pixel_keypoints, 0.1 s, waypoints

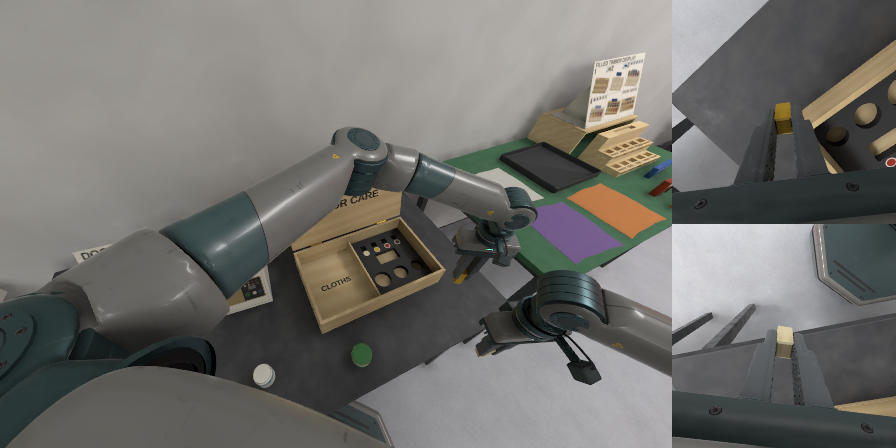R 350 287 550, 1 67 74, -100 5 -4, 17. L 358 142 679, 0 67 74, -99 -10 9, 17. Base. Head 22 48. Camera 750, 0 -67 -74

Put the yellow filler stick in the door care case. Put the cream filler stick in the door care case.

R678658501655683501643685501 L637531511613568510624569511 B500499499 E497499
